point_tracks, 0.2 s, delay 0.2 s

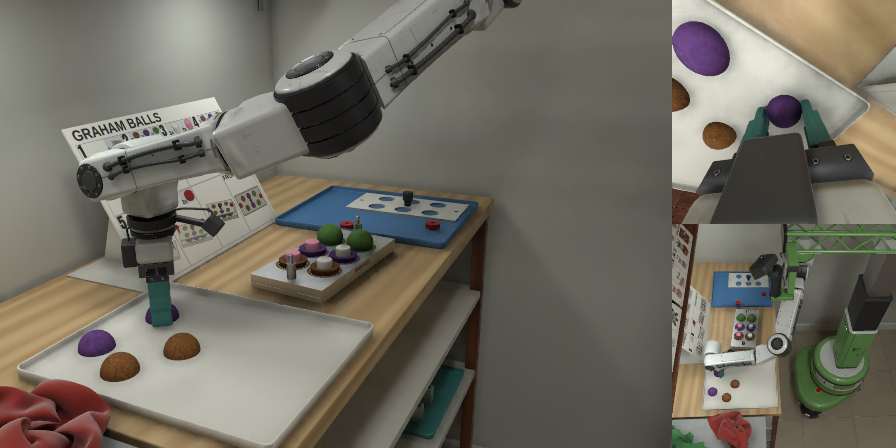R -263 129 964, 1 95 32, -26 -31 92, 49. Base. Camera 448, -1 -95 -32
0: (152.7, 233.5, 0.926)
1: (160.9, 318.5, 0.933)
2: (160.4, 299.0, 0.996)
base: (0.000, 0.000, 0.000)

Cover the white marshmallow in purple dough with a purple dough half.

0: (163.2, 210.7, 0.926)
1: (171.3, 295.3, 0.934)
2: (170.2, 278.4, 0.993)
